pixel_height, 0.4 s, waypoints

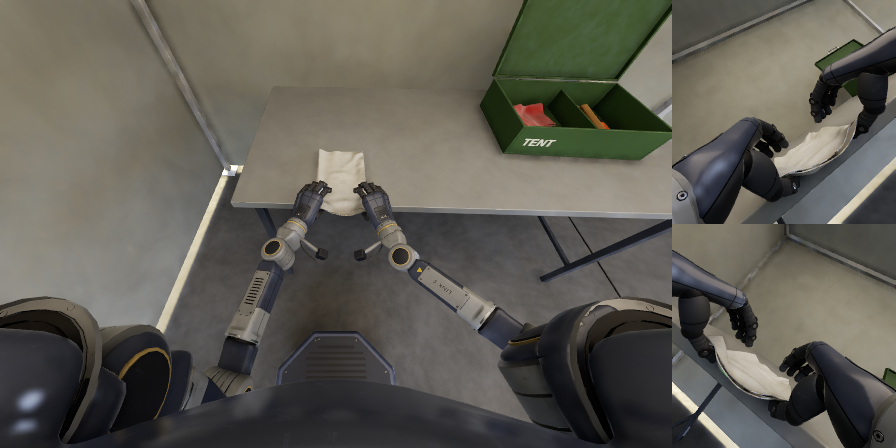R 75 555 447, -29 59 75, -21 -81 55, 46, tips 15 18 124, 21 78 125, 4 79 125, -13 76 122, -27 78 109. L -35 556 450, 34 59 73, -25 80 -54, 46, tips 15 -18 124, 21 -78 126, 4 -79 125, -12 -76 122, -28 -78 109. Base. Head 0 57. Camera 583, 0 84 54, 100 0 0

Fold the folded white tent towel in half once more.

R359200027497500499487t500506500i500493500m500491500r500494500l500495500 L324199028498500501486t500495500i500508500m500509500r500505500l500505500 B500500500 E501500
